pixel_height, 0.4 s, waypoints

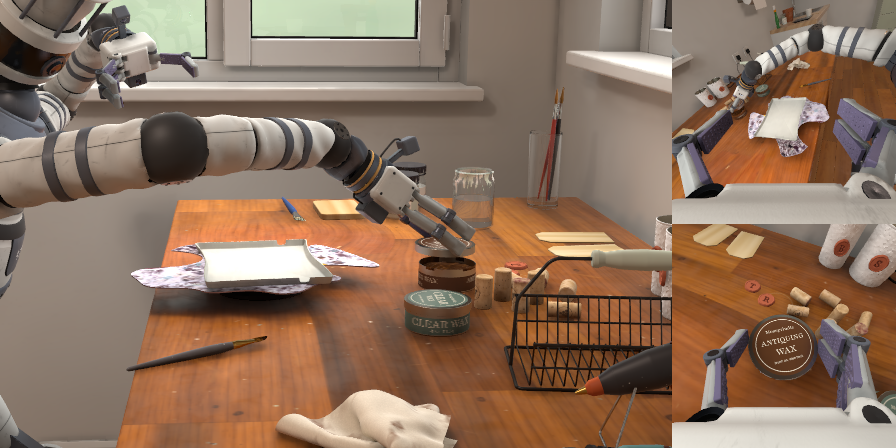R 161 373 1590, 75 62 25, 39 -11 -91, 87. L -279 173 1766, 50 29 -82, -86 25 -44, 120. Camera 452, 0 22 98, 100 -1 0

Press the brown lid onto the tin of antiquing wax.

R445243064500499499483 L156083279500500500500
